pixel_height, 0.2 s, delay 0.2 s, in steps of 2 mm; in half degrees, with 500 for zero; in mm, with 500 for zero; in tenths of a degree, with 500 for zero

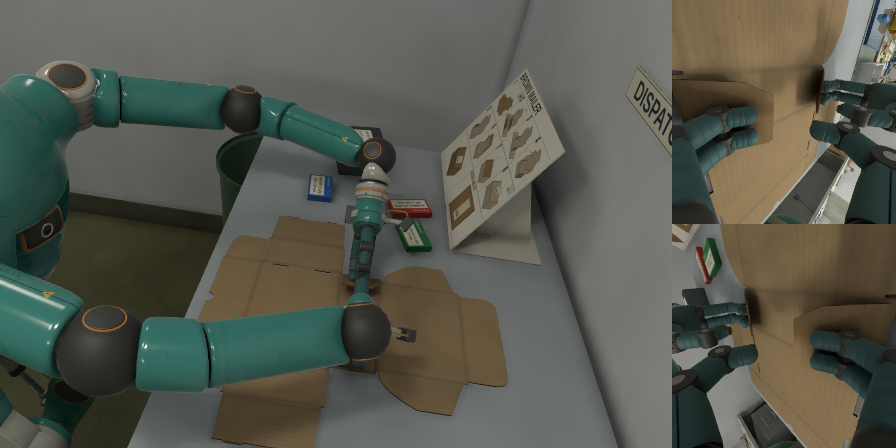R 114 687 698, 7 66 75, -6 75 -66, 46, tips 0 -32 130, 12 30 130, -12 31 130. L 124 688 798, -7 66 -75, -5 -75 -66, 45, tips 0 32 130, 12 -31 131, -12 -31 131. Base. Camera 1537, 7 58 81, 99 -12 0

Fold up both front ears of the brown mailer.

R350328439446500506501t500500499i500500500m500499501 L359248439554501495501t500500500i500500501 B500500500
